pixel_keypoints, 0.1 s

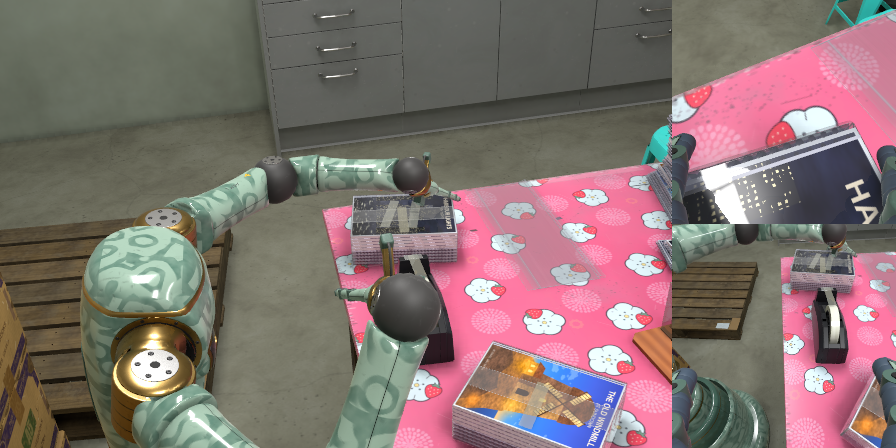R 54 75 911, -8 -4 100, 99 -16 7, 83, tips 0 -50 96, 0 49 97. L 197 -60 1556, 35 17 92, 91 16 -37, 83, tips 0 52 95, 0 -49 97. Camera 873, -7 -84 -54

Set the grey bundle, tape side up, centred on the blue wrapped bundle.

R560612500501602500585581500 L573442494611466496563456494t500497502i500500500
